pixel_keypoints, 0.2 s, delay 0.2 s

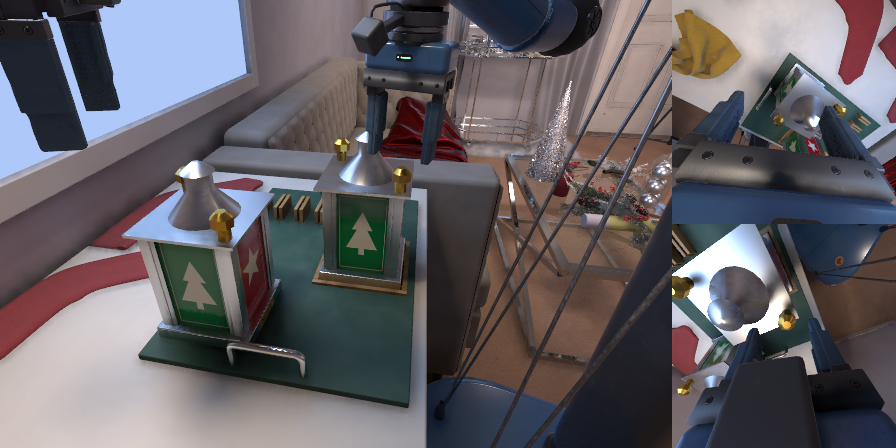R 83 -97 485, -2 86 51, 89 25 -39, 60. L -209 -92 316, -3 85 53, -23 -52 82, 94. Base. Camera 1179, 0 -86 -51

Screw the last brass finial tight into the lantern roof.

R561176498504322475561351492 L190102500
